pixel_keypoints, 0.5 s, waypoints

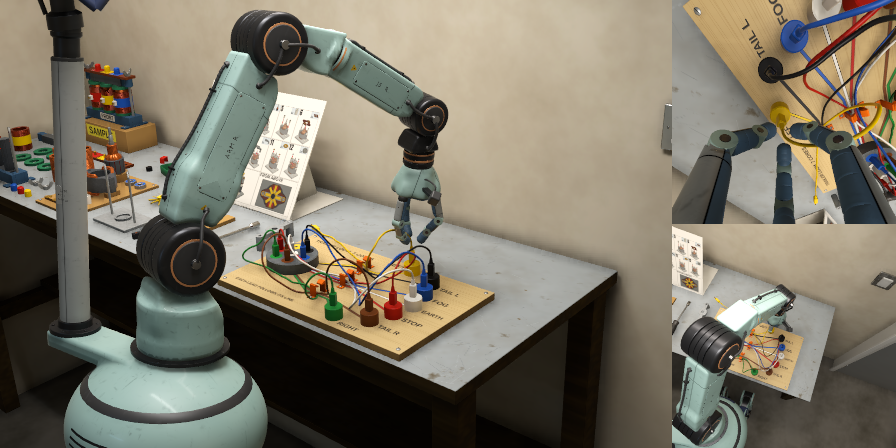R 150 22 1720, -5 91 40, -97 -13 18, 19, tips 0 -19 146, 15 8 146, -15 9 146. Base. Camera 782, -5 -92 -38

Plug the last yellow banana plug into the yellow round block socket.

R573371485578460487556452492t500498501i504502500m497502501 B500500500
